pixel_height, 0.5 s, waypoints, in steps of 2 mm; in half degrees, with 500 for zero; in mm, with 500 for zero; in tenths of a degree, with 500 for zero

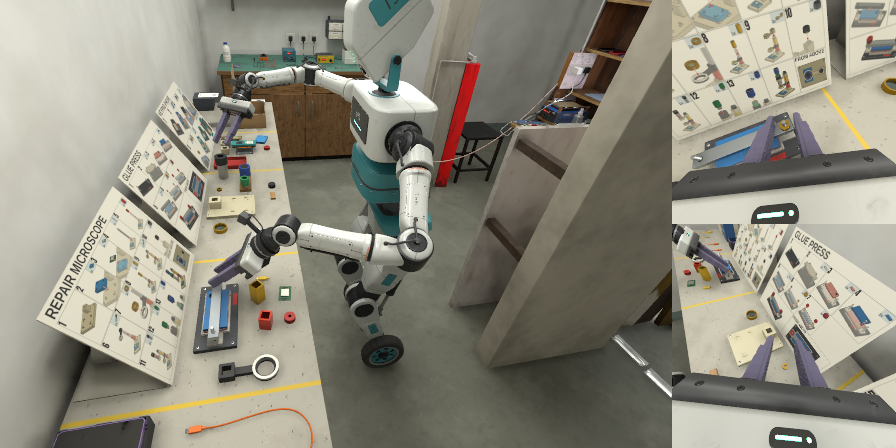R -394 551 1205, -30 64 -71, -92 0 39, 39. L -283 688 654, -75 67 3, 5 1 100, 35. Base. Camera 1596, 3 60 80, 100 -5 0

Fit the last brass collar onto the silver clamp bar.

R223137529 L215270463500500500499 B500500500
